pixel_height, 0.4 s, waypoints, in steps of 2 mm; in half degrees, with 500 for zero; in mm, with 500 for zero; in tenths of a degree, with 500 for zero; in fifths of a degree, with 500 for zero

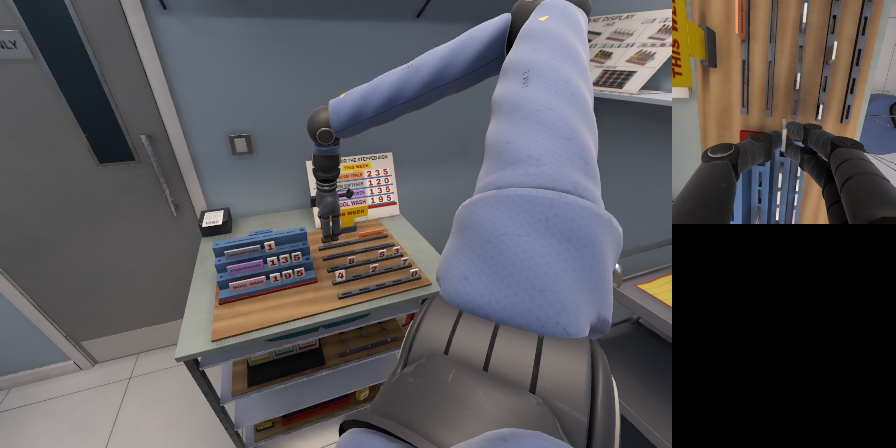R -30 500 685, -1 100 8, 31 8 -95, 0, tips 0 -12 176, 15 11 177, -15 10 178. Base. Head -51 33. Camera 1515, 0 56 83, 100 0 0

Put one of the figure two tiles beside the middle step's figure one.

R286230524505499503500t500510496i500491496m500491496
